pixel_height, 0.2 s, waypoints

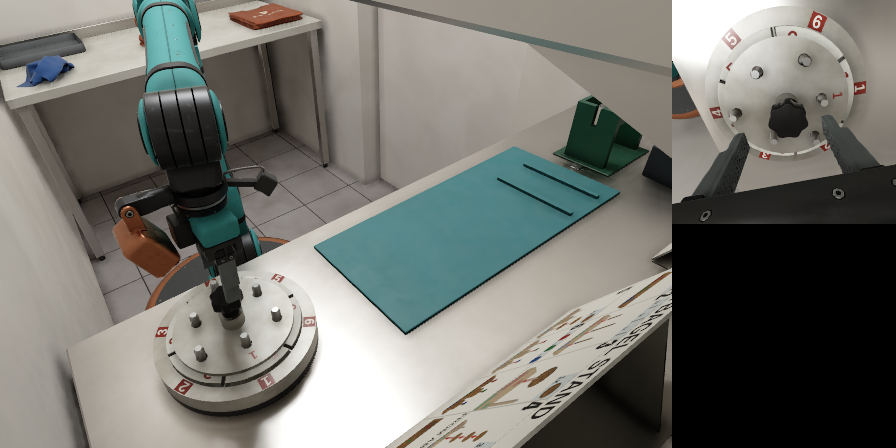R -197 437 460, -5 100 -4, 57 0 -82, 76. Camera 583, -5 61 79, 100 7 0

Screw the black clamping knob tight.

R213246182481466521500
